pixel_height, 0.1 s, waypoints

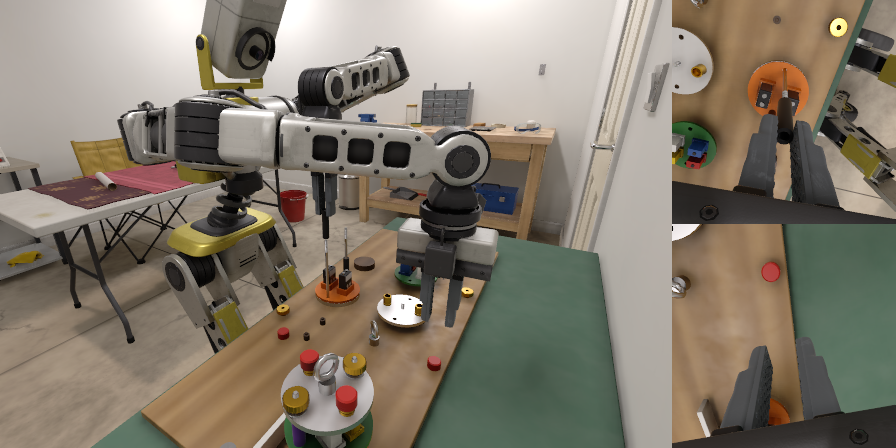R 131 281 386, 0 100 0, 89 0 -45, 20. L -24 206 608, 0 100 0, -87 0 49, 12. Base. Camera 424, -1 36 93, 100 2 0

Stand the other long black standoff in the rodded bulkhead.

R438312143 L324210214500500500488 B500500501
